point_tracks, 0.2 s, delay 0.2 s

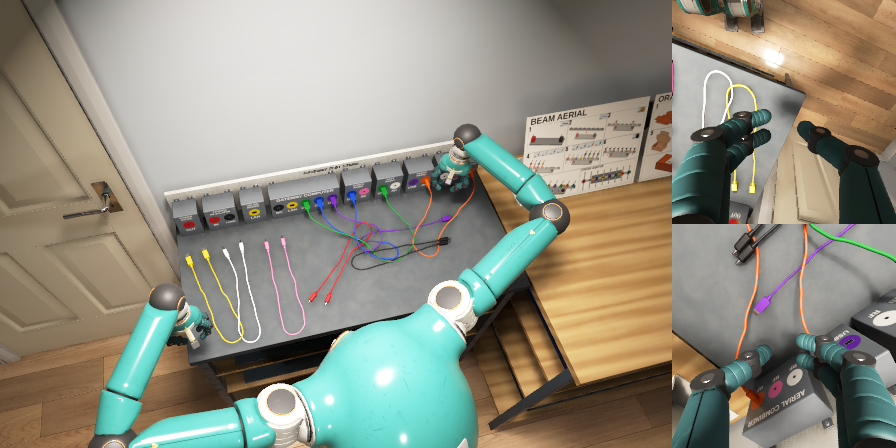R 340 -117 1559, -5 49 87, -93 -34 14, 25, tips 0 -21 146, 12 20 147, -12 20 147. L -360 281 1272, -2 52 86, -85 44 -28, 27, tips 0 23 146, 12 -21 147, -12 -21 147. Base. Camera 1384, 2 -53 -85
0: (455.4, 161.8, 1.455)
1: (452.5, 187.5, 1.556)
2: (438.6, 182.7, 1.562)
3: (0.000, -0.021, 0.146)
4: (0.012, 0.020, 0.147)
5: (-0.012, 0.020, 0.147)
10: (179.8, 317.9, 1.170)
11: (182.9, 339.7, 1.266)
12: (200.2, 330.3, 1.279)
13: (0.000, 0.023, 0.146)
14: (0.012, -0.021, 0.147)
15: (-0.012, -0.021, 0.147)
base: (0.000, 0.000, 0.000)

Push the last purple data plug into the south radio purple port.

0: (466.4, 168.3, 1.444)
1: (461.7, 196.7, 1.539)
2: (452.2, 186.5, 1.557)
3: (0.000, -0.022, 0.146)
